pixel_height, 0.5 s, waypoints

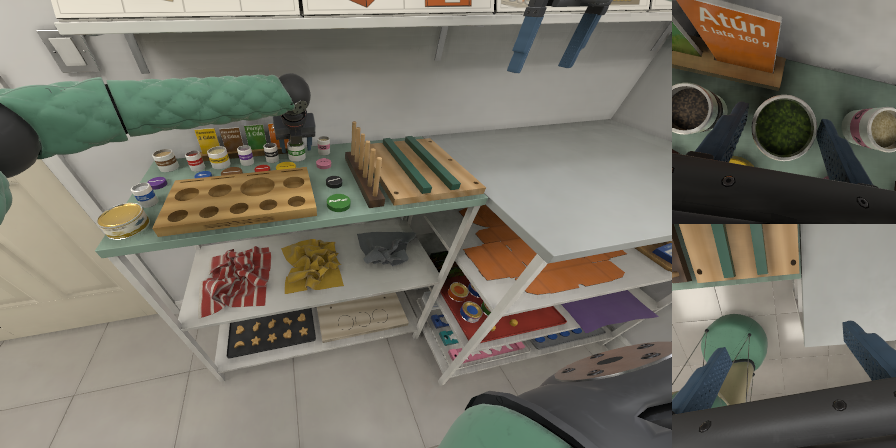R 356 89 515, 0 100 0, 94 0 34, 110. L -125 360 762, -10 87 49, 98 0 20, 68. Base. Camera 398, 0 67 74, 100 0 0

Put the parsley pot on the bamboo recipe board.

R542061309 L295146036500500500476 B500500500
